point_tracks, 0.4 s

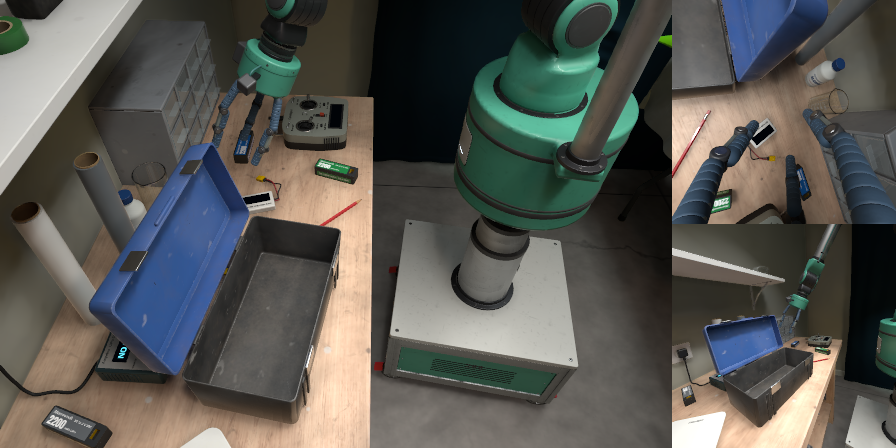R -190 -155 967, -42 73 54, -82 -5 -57, 78. Camera 798, 0 -67 -74
0: (258.9, 90.8, 0.902)
1: (260.9, 147.5, 0.995)
2: (214.2, 140.4, 0.939)

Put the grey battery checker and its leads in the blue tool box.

0: (259.9, 103.5, 0.923)
1: (266.5, 157.0, 1.019)
2: (219.5, 151.8, 0.971)
